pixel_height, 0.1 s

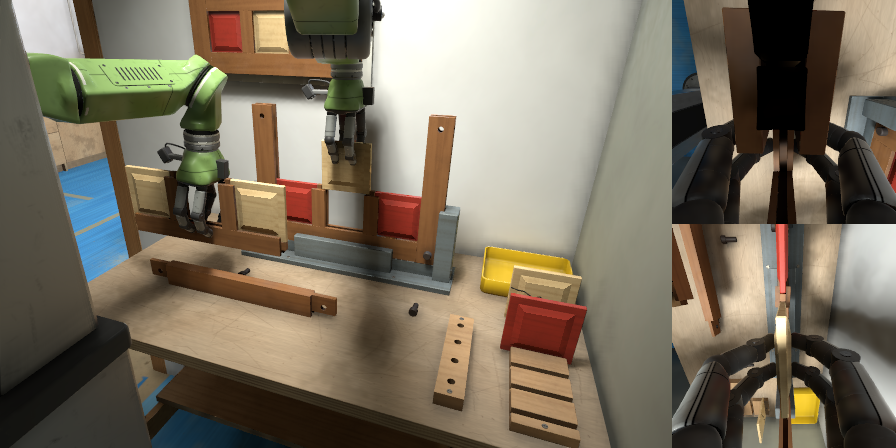R 22 226 835, 1 100 0, 34 0 94, 9, tips 19 -13 145, 18 12 146, -18 12 146, -18 -13 146. L -243 331 731, -9 100 2, 36 1 93, 15, tips 19 14 146, 18 -17 146, -18 -16 146, -18 15 146. Base. Camera 470, 0 41 91, 100 -1 0

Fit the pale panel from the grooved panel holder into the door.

R345158239500500500491t500526485i500462475m500462475r500538475 L205224140500500500485t500470482i501539476m500540475r501463478 B500500500
